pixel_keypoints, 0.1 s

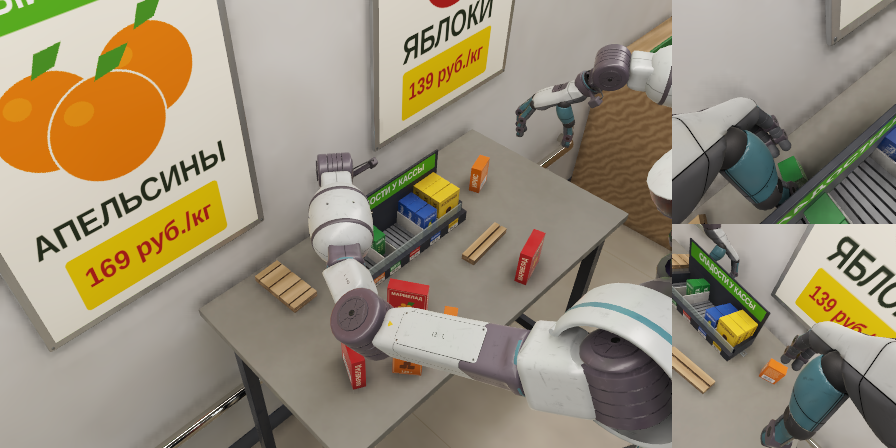R 547 -235 1709, 5 71 71, -85 -34 40, 97, tips 21 -1 153, 34 117 155, 9 117 155. L 30 -30 1782, 29 74 60, 42 47 -78, 48, tips 21 -23 153, 34 -92 155, 9 -92 155. Base. Camera 1338, -5 -71 -70

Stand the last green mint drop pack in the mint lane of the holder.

R713308500t500500500i500501500m500500500 L497434503517495501505476505t500500500i500500500m500500500 B500500500
